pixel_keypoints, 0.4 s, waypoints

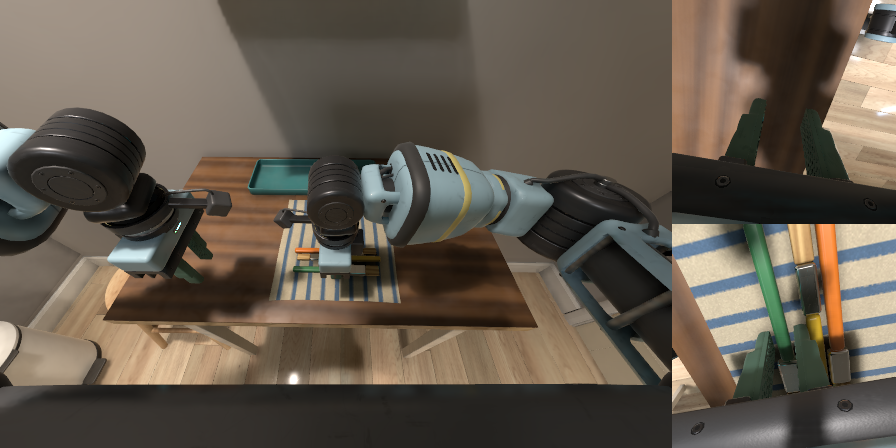R 0 87 448, 1 60 80, 2 -80 60, 19. L -227 68 371, 0 60 80, -1 80 -60, 32. Base. Head 0 53. Camera 426, 0 -60 -80

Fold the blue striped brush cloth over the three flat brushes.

R517512399514585415513551428 L376517529403597527411557517 B500500500 E500499
